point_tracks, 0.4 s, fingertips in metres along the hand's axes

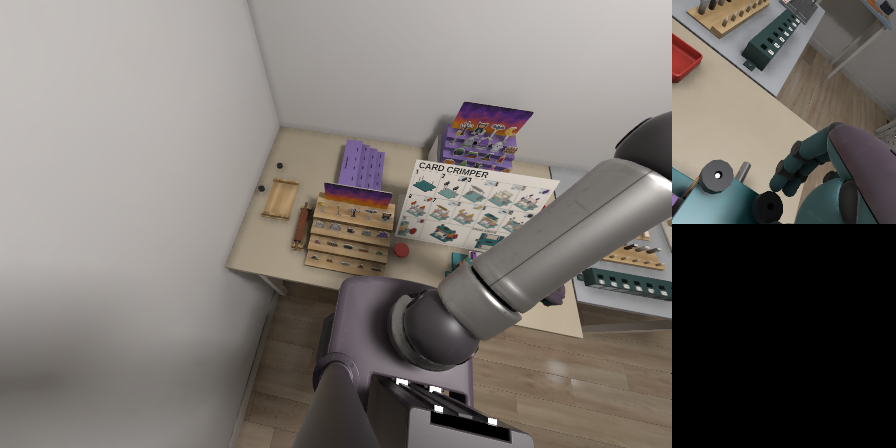R 578 194 755, -1 43 90, 98 17 -8, 23, tips 10 23 124, 22 59 124, 7 63 124, -10 40 66, -21 39 60. Base. Camera 880, 0 -43 -90
0: (559.7, 278.3, 0.647)
1: (519.8, 286.1, 0.757)
2: (534.6, 288.8, 0.754)
3 thumb: (0.010, 0.023, 0.124)
4 index: (0.022, 0.059, 0.124)
5 middle: (0.007, 0.063, 0.124)
6 ring: (-0.010, 0.040, 0.066)
7 little: (-0.021, 0.039, 0.060)
base: (0.000, 0.000, 0.000)

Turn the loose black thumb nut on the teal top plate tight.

0: (548.0, 273.2, 0.652)
1: (509.8, 281.5, 0.763)
2: (525.4, 284.3, 0.759)
3 thumb: (0.016, 0.027, 0.125)
4 index: (0.023, 0.067, 0.125)
5 middle: (0.006, 0.066, 0.125)
7 little: (-0.022, 0.039, 0.060)
